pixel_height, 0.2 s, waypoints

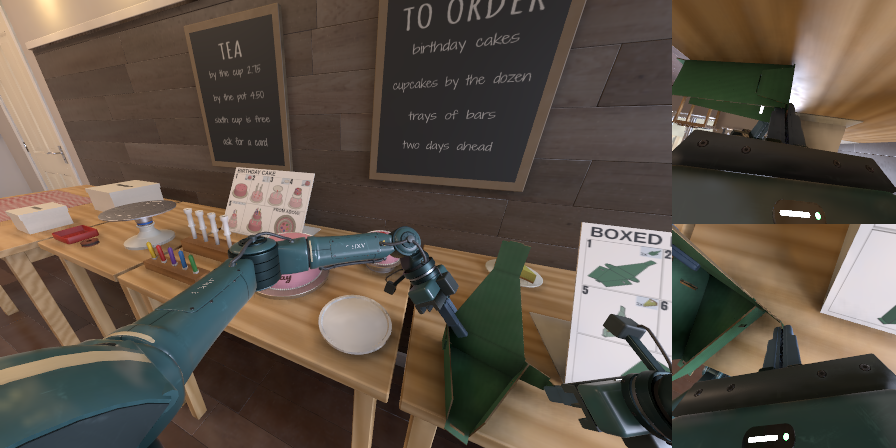R 362 397 228, -6 82 57, 99 0 11, 1. L 254 375 338, 53 72 -45, 64 1 77, 2. Base. Head 32 23. Camera 430, 0 39 92, 100 0 0

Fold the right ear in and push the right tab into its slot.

R554392033500536501505 L459328055500500500503 B500500500
